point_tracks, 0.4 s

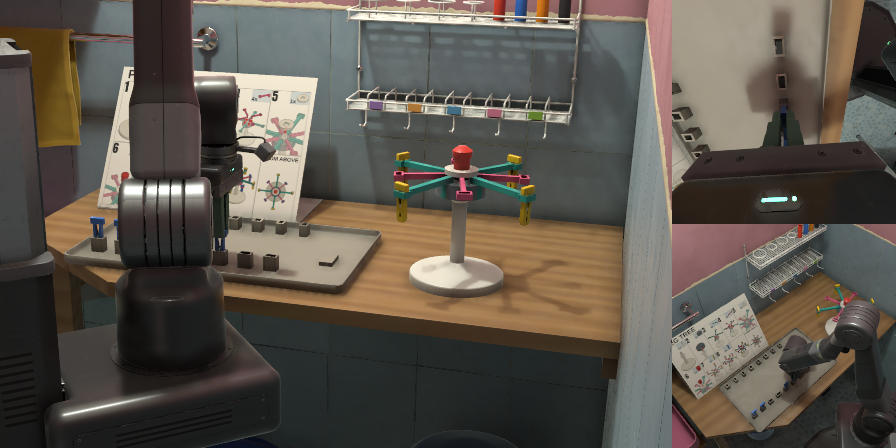R -197 9 1704, -1 95 31, -26 30 -92, 7. Base. Camera 609, 1 -95 -31
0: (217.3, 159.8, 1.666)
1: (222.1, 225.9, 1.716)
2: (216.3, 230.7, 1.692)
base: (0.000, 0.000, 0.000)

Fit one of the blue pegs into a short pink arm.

0: (218.1, 137.8, 1.654)
1: (222.1, 205.7, 1.701)
2: (217.7, 209.0, 1.682)
